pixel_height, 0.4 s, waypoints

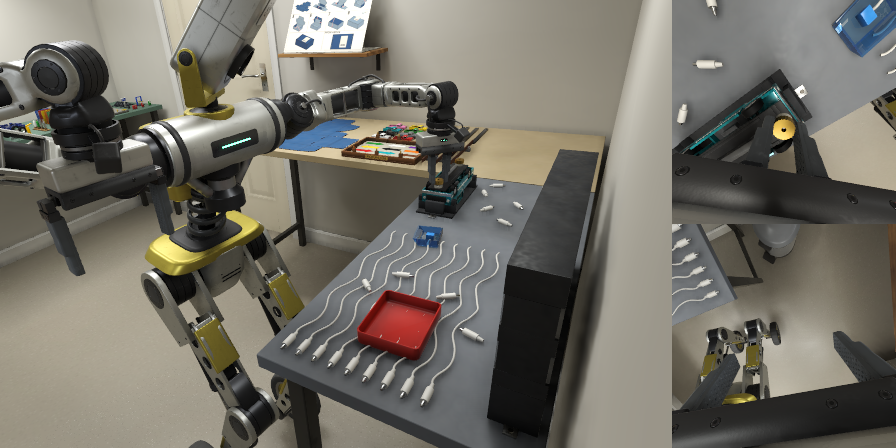R -289 252 483, 0 100 0, -63 0 -78, 110. L 240 412 1054, 1 100 0, -98 1 -18, 24. Base. Camera 510, -3 45 89, 100 7 0

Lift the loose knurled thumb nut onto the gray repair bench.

R123242258 L438175103500487500496 B500500500
